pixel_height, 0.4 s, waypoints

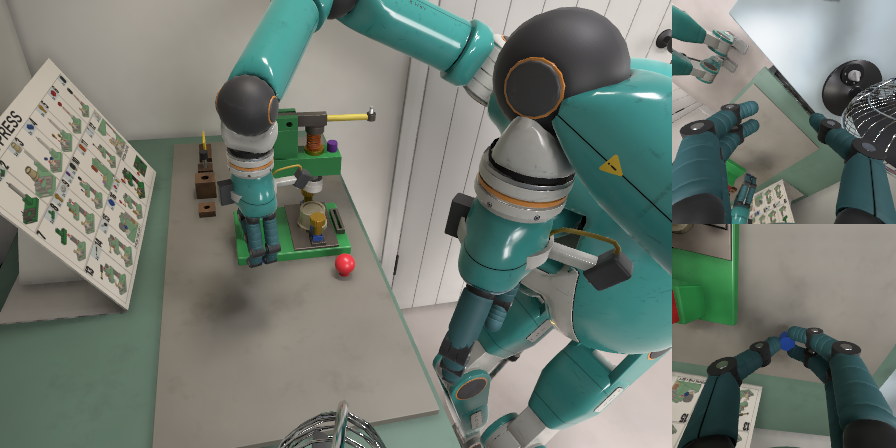R -96 483 556, 0 100 1, 45 1 -89, 6, tips 0 -12 144, 12 12 146, -12 11 145. L 133 330 277, 0 100 0, -53 0 -85, 56, tips 0 37 145, 12 -36 146, -12 -36 147. Base. Camera 599, 3 61 80, 100 -5 0

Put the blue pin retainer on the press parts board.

R258284046499500500494t500514494i500486494m500489496 L469336269500500500501t500500500i500500500
